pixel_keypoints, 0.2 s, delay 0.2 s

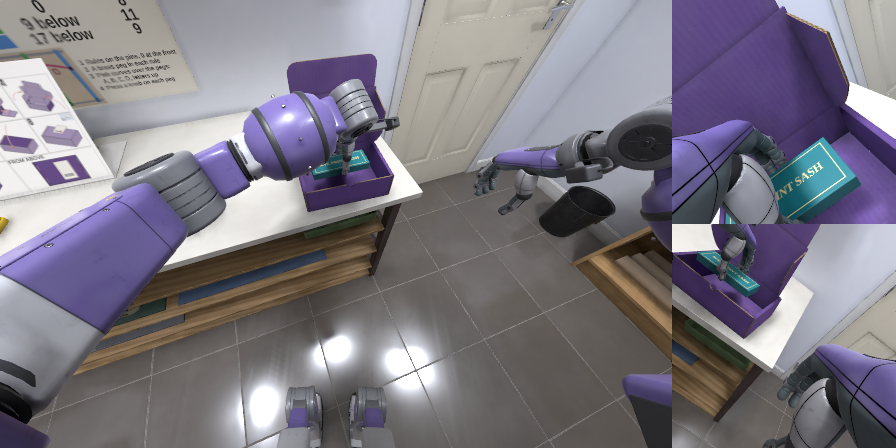R 320 -52 458, 3 62 78, -34 -73 60, 44, tips 15 17 124, 21 76 126, 4 76 125, -13 77 122. L 12 -162 589, 0 56 83, 27 80 -54, 53, tips 16 -12 124, 24 -80 126, 7 -80 126, -10 -43 56. Base. Head 0 56. Camera 492, 0 -56 -83

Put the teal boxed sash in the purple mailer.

R692382500668479496642445504t500501501i500500500m500500500 L504374612506438605501418586t500487498i500505500m500507499r500500500 B500500500
